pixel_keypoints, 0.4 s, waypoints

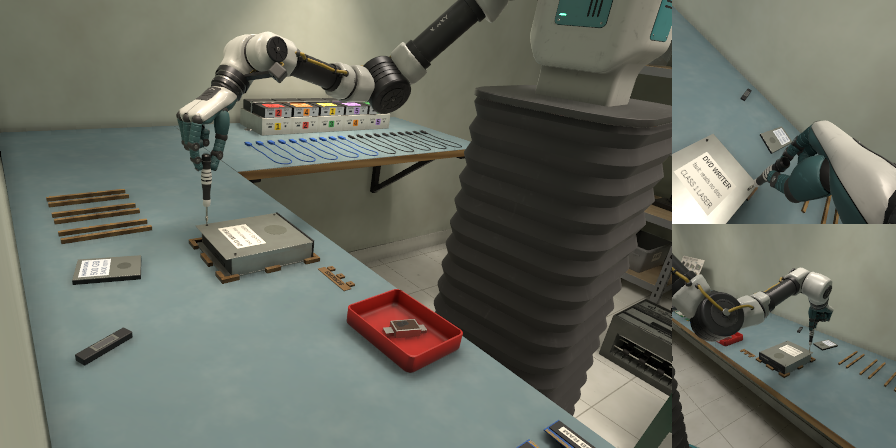R -236 -111 870, -9 96 25, -58 15 -80, 2, tips 22 36 125, 15 62 125, 6 43 66, -9 41 58, -20 38 54. Base. Camera 1226, 9 -91 -40

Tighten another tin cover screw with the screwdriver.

R380309496378410493368408508t498512496i502488496m500500500r500500500l500501500 B500500500
